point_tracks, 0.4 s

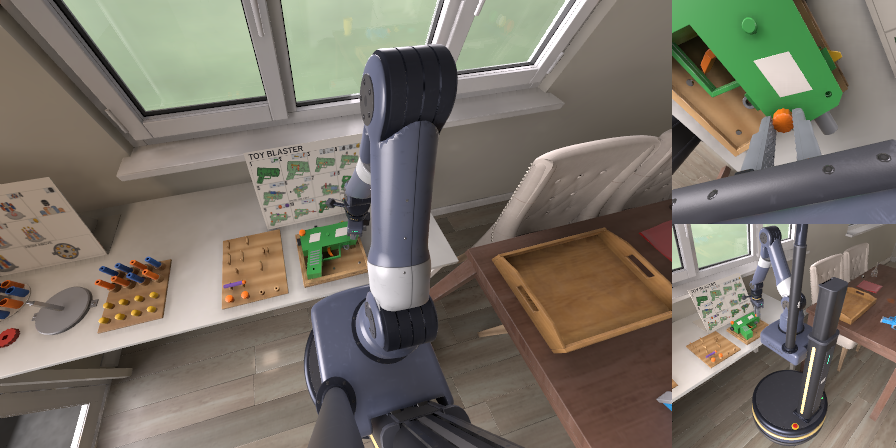R 62 31 795, 0 53 85, 7 -85 53, 21. Base. Head -13 58. Camera 1519, 0 -53 -85
0: (354.9, 212.7, 0.693)
1: (352.3, 237.0, 0.785)
2: (352.6, 226.9, 0.806)
base: (0.000, 0.000, 0.000)
head: (-0.228, 1.012)

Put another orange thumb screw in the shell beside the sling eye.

0: (355.0, 212.9, 0.694)
1: (348.5, 233.9, 0.792)
2: (356.0, 230.0, 0.800)
